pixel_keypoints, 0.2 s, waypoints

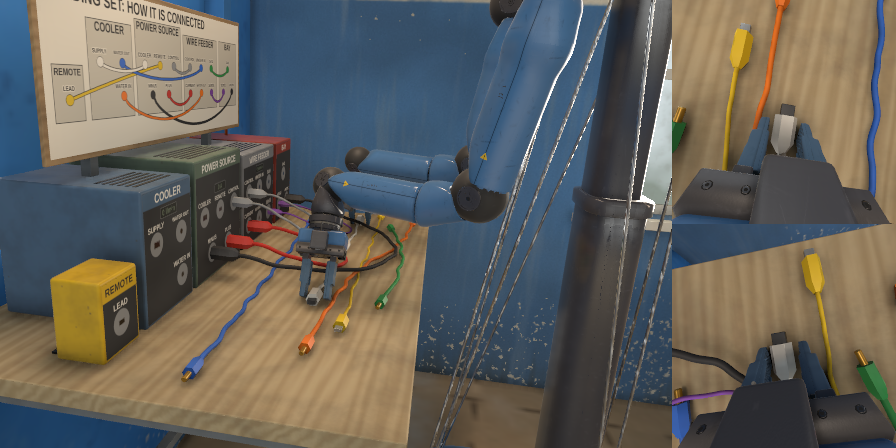R 74 -15 1631, 6 71 70, 98 9 -17, 37. L -40 134 1058, -13 96 -25, -98 -9 18, 37. Base. Camera 427, 5 -96 -26

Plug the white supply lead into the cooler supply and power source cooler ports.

R522446499516490498532492499 L487512500465598500493603500 B500500500
